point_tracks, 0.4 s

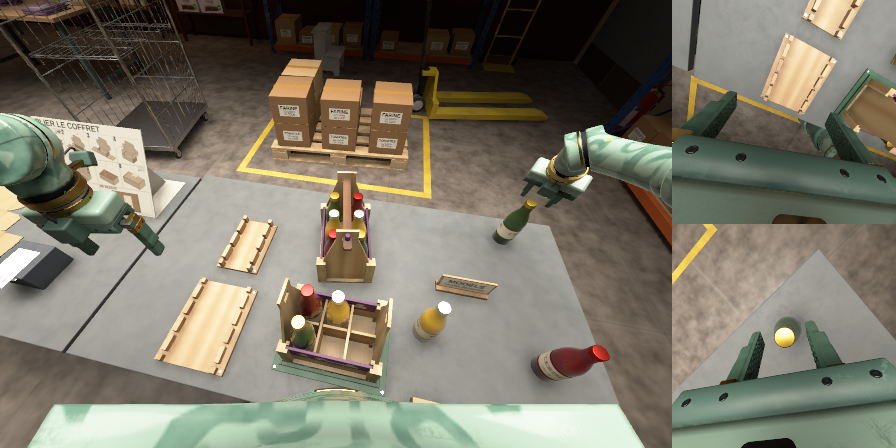R 548 -73 696, 25 36 90, 74 52 -42, 52. L -381 42 459, 0 62 78, 100 0 0, 110. Base. Head 0 52. Camera 696, 0 -62 -78
0: (560.5, 172.4, 0.588)
1: (522.7, 189.9, 0.711)
2: (551.1, 202.5, 0.681)
10: (67.6, 200.4, 0.365)
11: (158.6, 246.7, 0.459)
12: (86.1, 246.6, 0.459)
base: (0.000, 0.000, 0.000)
head: (0.000, 0.900)

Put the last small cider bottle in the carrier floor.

0: (559.4, 172.1, 0.590)
1: (521.9, 189.6, 0.712)
2: (550.2, 202.2, 0.683)
10: (67.7, 200.4, 0.365)
11: (158.7, 246.7, 0.459)
12: (86.2, 246.6, 0.459)
